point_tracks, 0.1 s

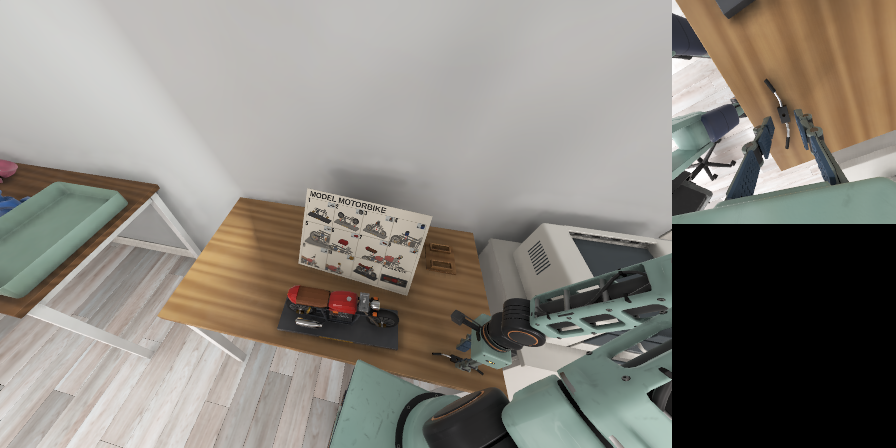R 359 373 667, -1 66 75, 38 -70 61, 38. Base. Camera 802, 0 -65 -76
0: (482.3, 343.4, 0.576)
1: (461.5, 366.0, 0.649)
2: (462.5, 344.6, 0.684)
base: (0.000, 0.000, 0.000)

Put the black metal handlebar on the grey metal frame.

0: (479.6, 345.9, 0.589)
1: (459.4, 367.6, 0.662)
2: (460.5, 346.6, 0.697)
